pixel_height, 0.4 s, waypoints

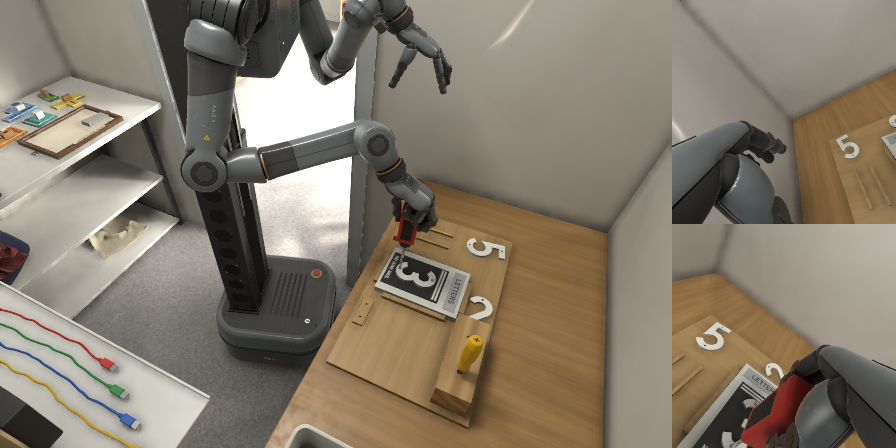R 179 658 673, -1 100 4, 90 3 -43, 36, tips 14 19 123, 26 71 124, 6 73 124, -14 43 56. L 200 451 920, 0 100 0, -99 0 12, 96, tips 17 13 122, 29 -106 123, 6 -107 125, -18 -107 121. Base. Camera 875, 1 71 71, 100 -1 0

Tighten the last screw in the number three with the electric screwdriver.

R410218221500501501485t512532491i499486496m500485495r500499501 L418084424500500500500 B500500500
